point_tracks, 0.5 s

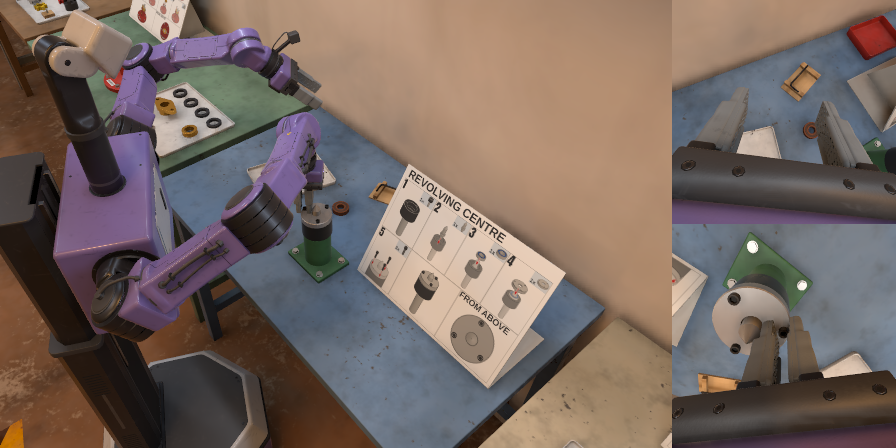R -74 -43 1319, 2 70 71, -100 -4 6, 13. L -53 -329 1426, 77 42 48, 6 71 -70, 68. Base. Camera 1883, -1 -70 -71
0: (300.3, 165.2, 1.233)
1: (310.4, 205.1, 1.318)
2: (296.3, 204.5, 1.320)
10: (275.6, 67.7, 1.368)
11: (314.9, 103.3, 1.396)
12: (313.7, 84.5, 1.457)
base: (0.000, 0.000, 0.000)

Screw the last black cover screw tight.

0: (299.4, 164.6, 1.235)
1: (308.2, 201.2, 1.328)
2: (296.5, 207.2, 1.314)
10: (275.7, 67.7, 1.368)
11: (315.0, 103.4, 1.395)
12: (313.9, 84.5, 1.457)
